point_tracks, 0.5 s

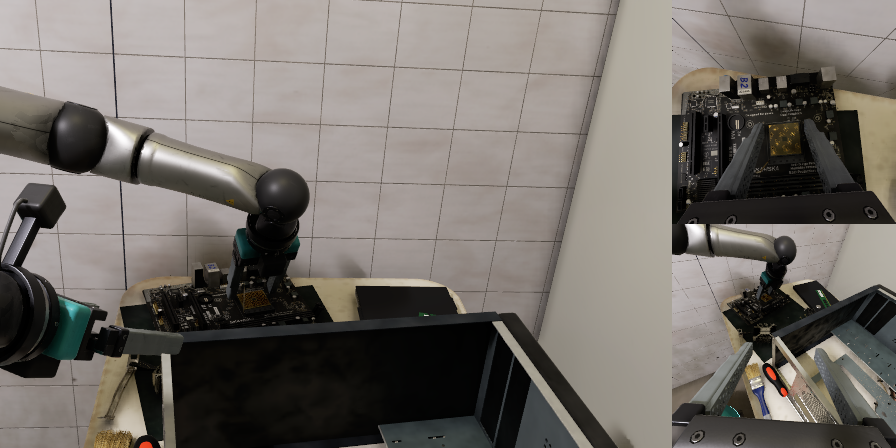R -185 92 677, 28 18 94, 91 26 -32, 80. L -124 95 1138, -25 57 78, 92 -11 37, 52. Camera 636, 8 -89 -45
0: (38.0, 317.4, 0.564)
1: (80.1, 310.0, 0.693)
2: (173.4, 343.9, 0.661)
10: (265.7, 242.5, 1.044)
11: (274.3, 283.5, 1.151)
12: (228.0, 290.4, 1.124)

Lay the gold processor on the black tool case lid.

10: (266.0, 243.1, 1.044)
11: (273.0, 284.2, 1.151)
12: (229.4, 291.0, 1.125)
